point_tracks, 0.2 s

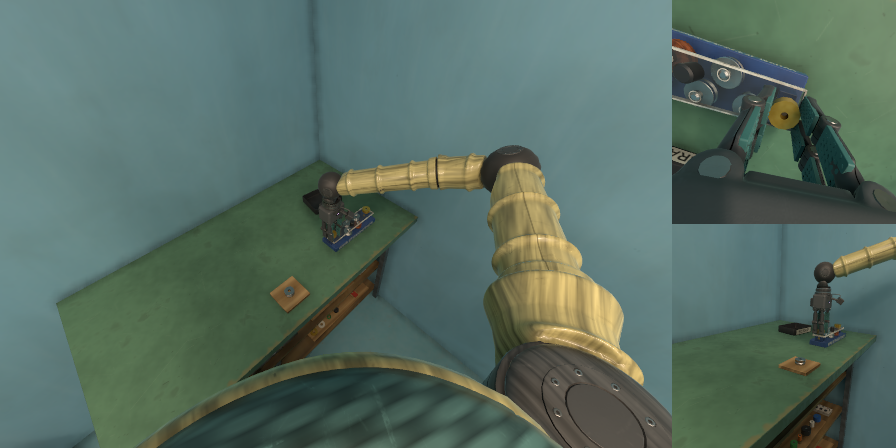R -15 33 1025, 0 68 73, -69 53 -49, 31. Base. Camera 844, 0 -68 -73
0: (330.7, 209.0, 0.937)
1: (335.7, 228.0, 1.037)
2: (326.5, 235.1, 1.012)
base: (0.000, 0.000, 0.000)

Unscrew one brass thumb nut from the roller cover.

0: (330.9, 209.0, 0.937)
1: (336.8, 227.2, 1.039)
2: (325.5, 235.9, 1.009)
